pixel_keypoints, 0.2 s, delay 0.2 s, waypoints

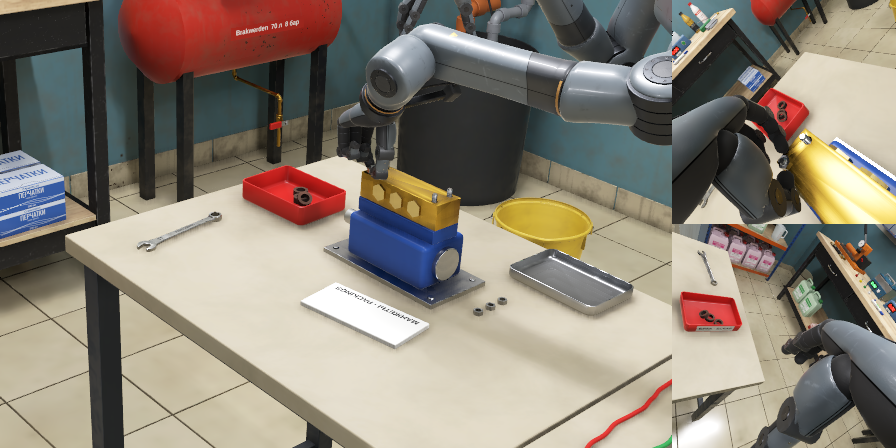R 179 -334 1959, -5 90 43, -100 -6 0, 96, tips 17 -13 122, 29 106 123, 6 107 125, -18 107 121. L 50 -76 1684, -3 90 43, 42 40 -82, 9, tips 18 -28 108, 26 -64 109, 6 -44 74, -13 -40 66. Base. Camera 787, 5 -90 -43

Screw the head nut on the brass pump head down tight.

R607125500 L538311499540425505526421495t500496500i500505500m500500500r500500500 B500500500
